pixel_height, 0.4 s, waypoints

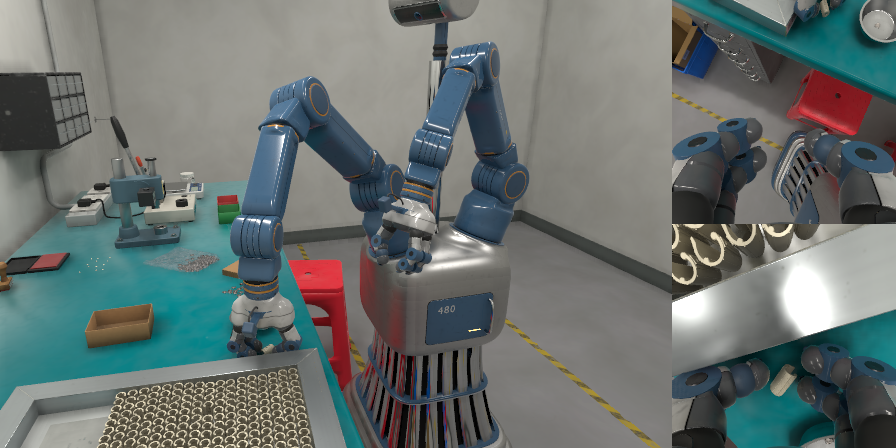R -130 473 696, 0 100 0, -99 1 17, 23, tips 0 -23 107, 16 23 109, -15 22 109. L 111 343 803, -31 91 -28, -68 0 74, 34, tips 0 29 116, 15 -27 117, -15 -27 117. Camera 486, 0 32 95, 100 1 0

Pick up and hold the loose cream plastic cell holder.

R265351010500500500489t500505500i500494500m500493500 L395258144500500500501t500500500i500500500m500500500
